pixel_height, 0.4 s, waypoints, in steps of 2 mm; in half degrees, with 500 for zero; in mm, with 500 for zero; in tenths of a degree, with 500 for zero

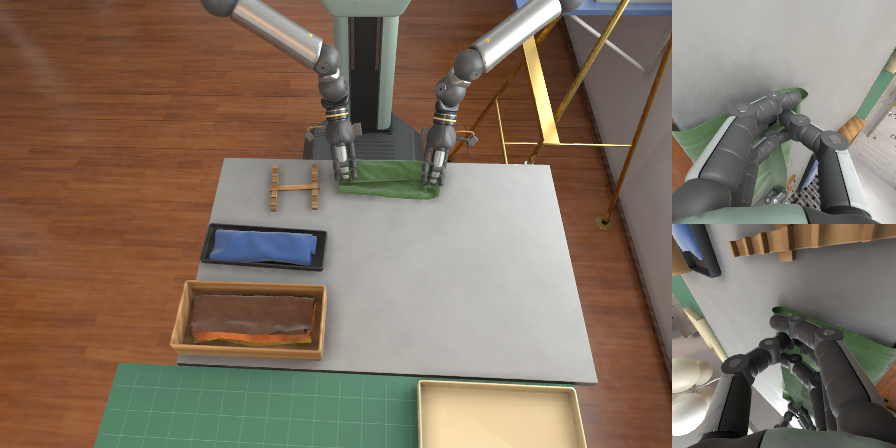R -12 1055 837, 12 74 -67, 3 67 74, 0, tips 0 -2 143, 23 -5 143, 0 12 150, -23 -7 143. L 223 1067 824, -16 74 -65, -5 -66 -75, 0, tips 0 3 143, 23 8 143, 0 -9 150, -23 7 143. Base. Camera 1870, -3 84 54, 100 4 0

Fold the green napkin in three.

R345174409501500500500t500512493i500500500m500482493r500500500 L432178403t500489494i500500500m500517493r500500500 B500500500
